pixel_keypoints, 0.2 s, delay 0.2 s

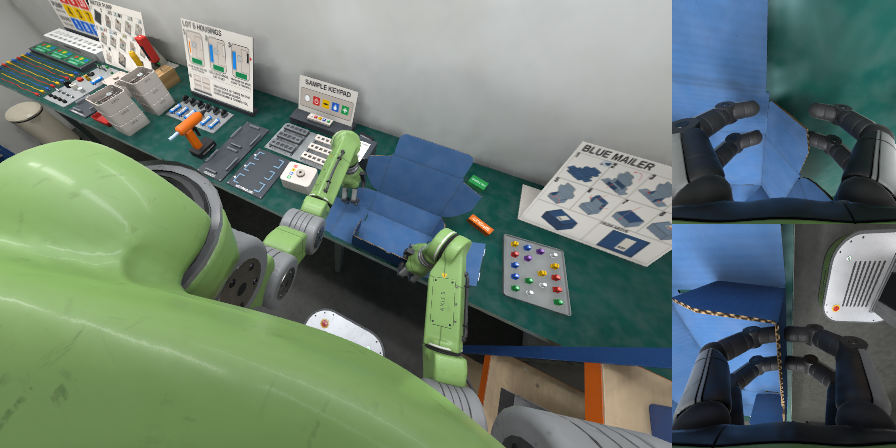R 235 137 743, -8 32 94, -46 83 -32, 0, tips 19 -7 129, 18 7 129, -18 7 129, -18 -8 129. L 80 -114 890, 20 50 84, 34 -84 42, 48, tips 18 32 130, 18 -32 131, -18 -32 130, -18 33 131. Base. Camera 764, 0 -47 -88

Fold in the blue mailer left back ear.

R584552512569557510567565510t500515489i500476482m500477483r500525482 L522434460520452475525476461i500500500m500500500r500500500 B500500500
